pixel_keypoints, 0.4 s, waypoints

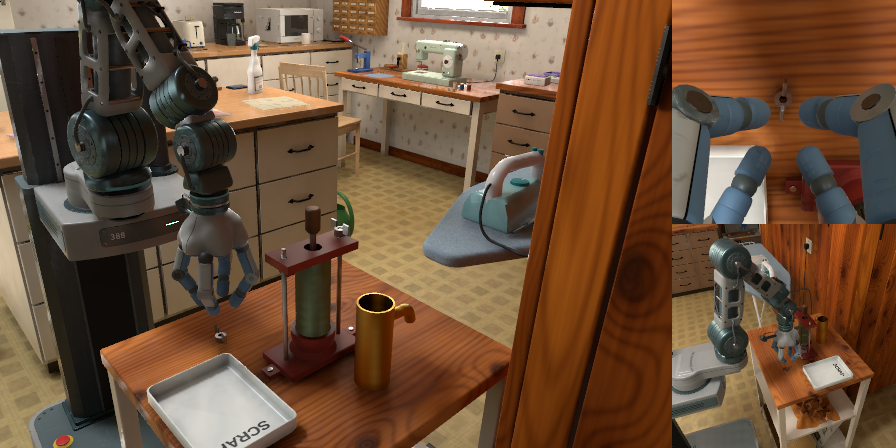R -198 122 909, -1 92 40, 100 4 -5, 36, tips 0 -27 157, 28 0 157, 0 27 157, -27 0 157. Camera 564, 2 -92 -40

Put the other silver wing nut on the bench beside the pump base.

R424374472409481475445483473t500500500i500500500m500500500r500500500
